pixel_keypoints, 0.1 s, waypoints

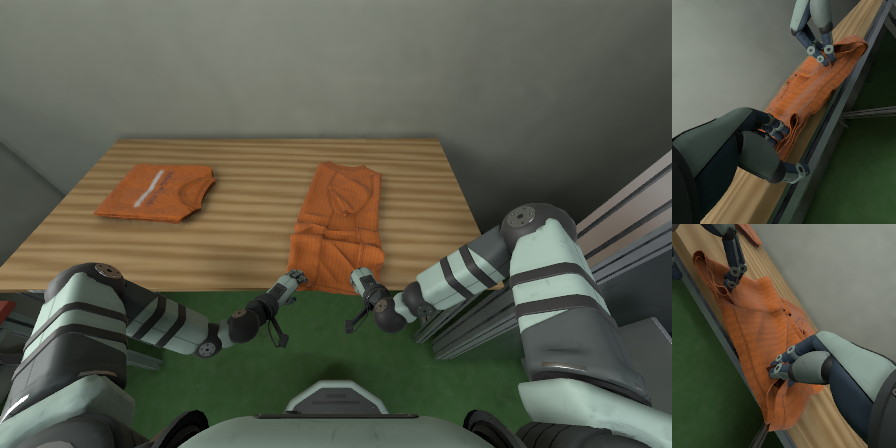R 57 175 708, -8 39 92, -30 -89 35, 0, tips 14 37 105, 19 46 106, 3 43 107, -11 41 103. L -109 191 721, 24 26 94, -46 88 -13, 48, tips 12 -9 104, 18 -70 106, 3 -70 105, -11 -70 102. Base. Head 0 52. Camera 689, 0 -61 -79

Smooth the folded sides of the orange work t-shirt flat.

R527579497521599496518584500t499499498i500510500m500513500r498521502 L444595499455614498468578500t500501500i500500500m500500500 B500500500 E501500
